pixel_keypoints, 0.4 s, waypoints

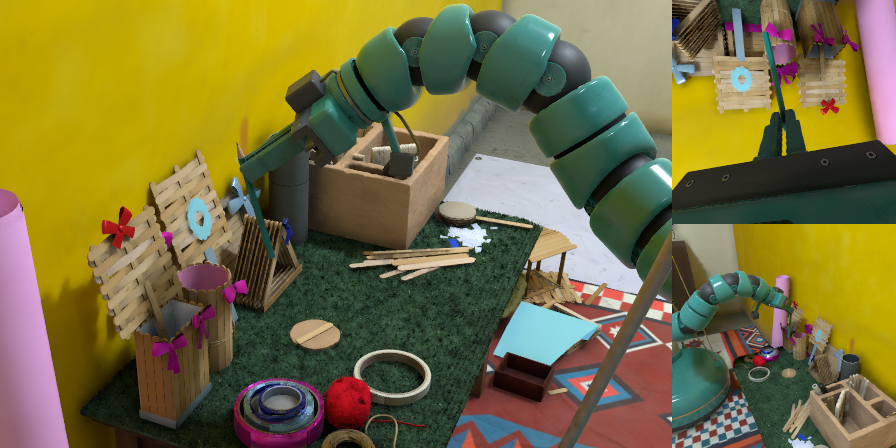R -85 -62 959, -80 50 35, -6 51 -86, 7. Camera 659, 3 -88 -48

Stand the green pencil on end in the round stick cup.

R503324494412406493409418499
